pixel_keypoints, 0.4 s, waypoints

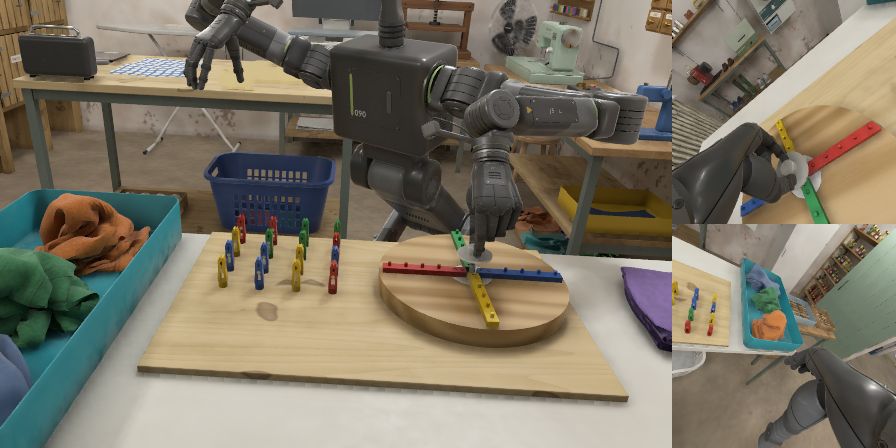R -254 -315 1215, -4 91 42, -62 30 -72, 96, tips 15 -12 123, 21 106 124, 4 106 125, -13 107 122, -28 104 102. L 234 36 921, -5 91 41, 4 -41 91, 9, tips 15 -31 124, 15 -63 125, 6 -45 63, -10 -43 56, -22 -42 51. Base. Camera 510, 4 -91 -42

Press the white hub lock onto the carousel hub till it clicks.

R382199500404281500363290500 L650436504638533500640541509t501482494i503518494m500500500r500500500l500500501 B500500500
